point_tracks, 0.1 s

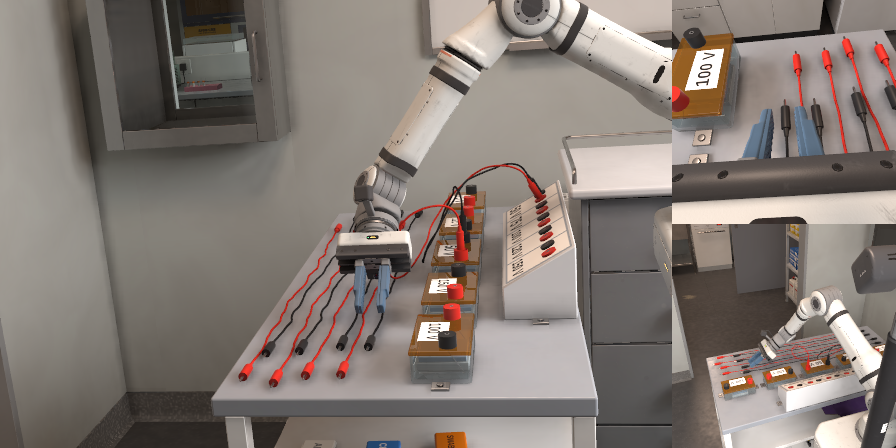R 51 118 1383, -9 76 -64, -98 4 19, 22. Camera 516, -9 -97 -25
0: (374.4, 239.6, 1.460)
1: (383.0, 301.9, 1.379)
2: (355.3, 302.6, 1.387)

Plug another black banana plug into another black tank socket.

0: (374.8, 252.2, 1.452)
1: (383.0, 315.7, 1.372)
2: (355.2, 316.2, 1.380)
